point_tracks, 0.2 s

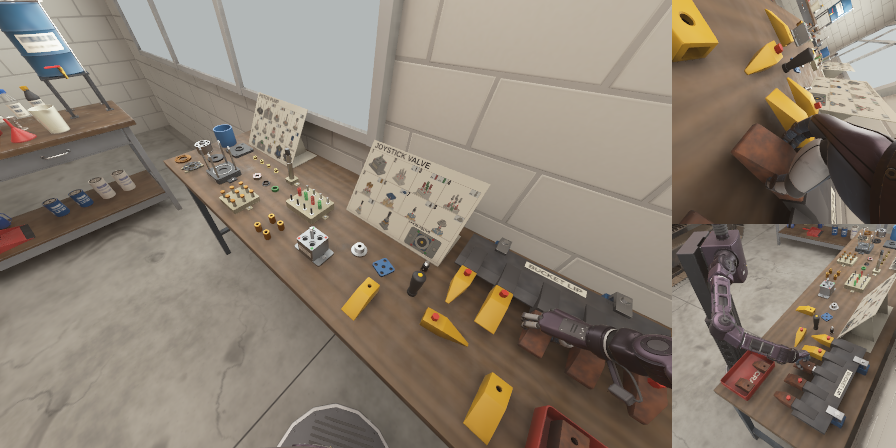R 507 270 559, 24 48 84, -73 -49 48, 38, tips 11 15 105, 20 65 105, 5 66 105, -8 35 48, -18 34 44. Base. Camera 650, 0 -70 -71
0: (569.0, 327.2, 0.458)
1: (552.0, 339.8, 0.545)
2: (525.1, 323.2, 0.573)
3: (0.011, 0.015, 0.105)
4: (0.020, 0.065, 0.105)
5: (0.005, 0.066, 0.105)
6: (-0.008, 0.035, 0.048)
7: (-0.018, 0.034, 0.044)
base: (0.000, 0.000, 0.000)

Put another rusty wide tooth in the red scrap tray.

0: (567.1, 337.6, 0.442)
1: (546.1, 346.5, 0.533)
2: (525.6, 333.5, 0.554)
3: (0.018, 0.057, 0.086)
4: (0.018, 0.041, 0.098)
5: (0.004, 0.044, 0.097)
6: (-0.009, 0.035, 0.047)
